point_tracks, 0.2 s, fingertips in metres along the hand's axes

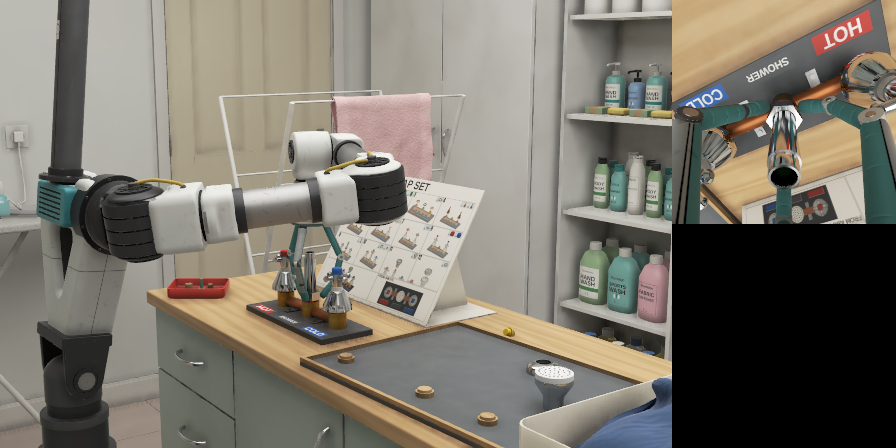R -52 141 1927, 1 98 18, 37 -17 91, 37, tips 0 -25 199, 22 12 199, -22 13 199. Base. Camera 1430, -1 -98 -18
0: (308.8, 234.5, 1.906)
1: (303.7, 295.6, 1.901)
2: (314.9, 289.0, 1.954)
3 thumb: (0.000, -0.025, 0.199)
4 index: (0.022, 0.012, 0.199)
5 middle: (-0.022, 0.013, 0.199)
base: (0.000, 0.000, 0.000)

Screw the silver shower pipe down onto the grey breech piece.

0: (308.5, 234.2, 1.906)
1: (305.0, 295.0, 1.904)
2: (313.8, 289.0, 1.951)
3 thumb: (0.000, -0.021, 0.199)
4 index: (0.018, 0.010, 0.199)
5 middle: (-0.020, 0.011, 0.199)
